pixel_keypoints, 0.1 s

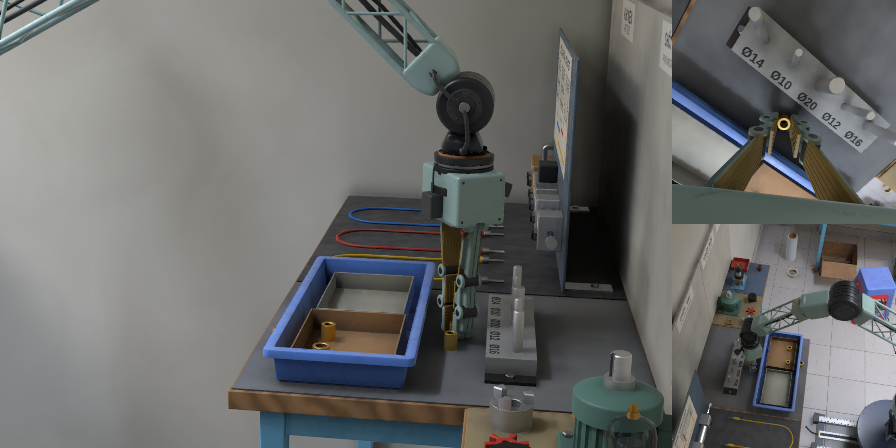R 189 148 1736, -1 97 25, 37 24 -90, 22. Camera 609, 1 -97 -25

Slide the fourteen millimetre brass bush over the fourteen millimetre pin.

R623517498618625492623631504
